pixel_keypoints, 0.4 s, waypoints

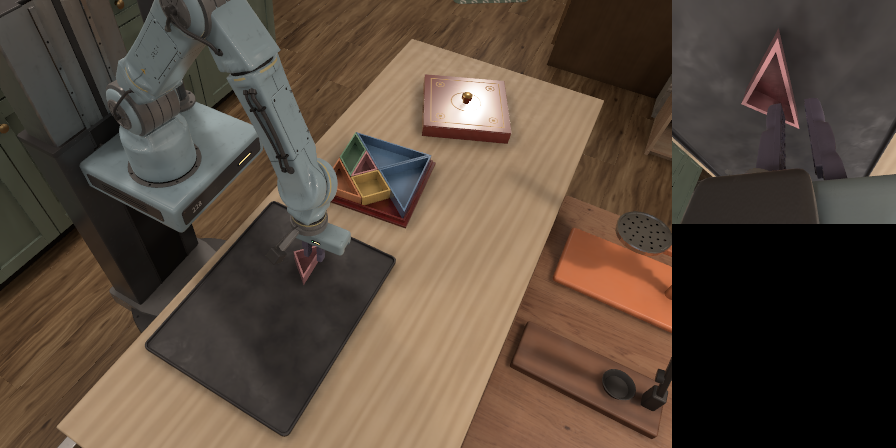R -51 54 1003, -1 63 78, 90 35 -27, 17. Base. Camera 881, 1 -63 -78

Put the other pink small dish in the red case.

R474496524468546522483556523
